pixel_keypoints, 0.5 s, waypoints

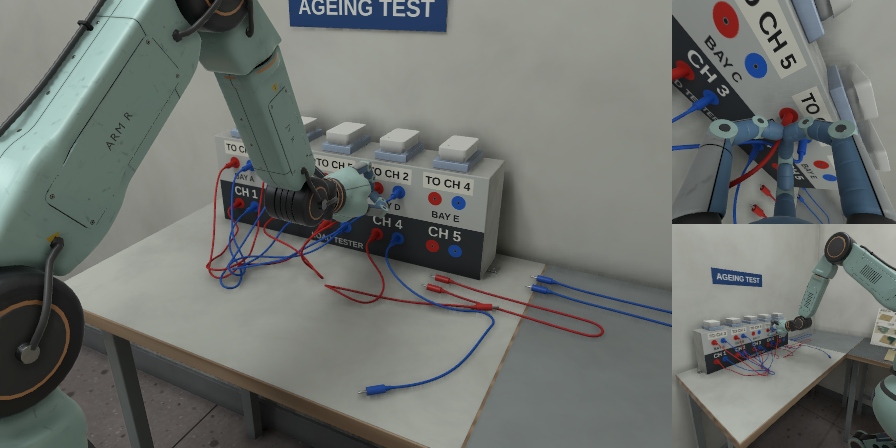R 65 -59 1039, 49 -8 87, 82 -31 -49, 1, tips 0 -9 132, 5 3 130, -8 7 133. Base. Camera 546, -3 -90 -43

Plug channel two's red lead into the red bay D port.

R509450515532448515544441511t500516488i484490485m520486480 B500500500
